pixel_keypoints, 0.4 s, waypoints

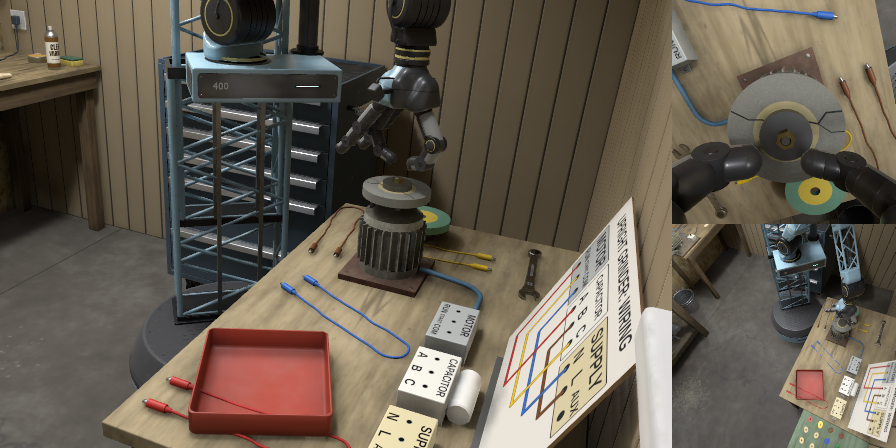R 116 -107 1146, -7 93 37, -70 -31 65, 29, tips 0 -29 158, 30 121 161, 0 23 160, -30 120 161. Base. Camera 575, 7 -91 -40

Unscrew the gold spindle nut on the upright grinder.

R570319499571422503555411502t500501500i500504496m500498500r500504496 B500500500
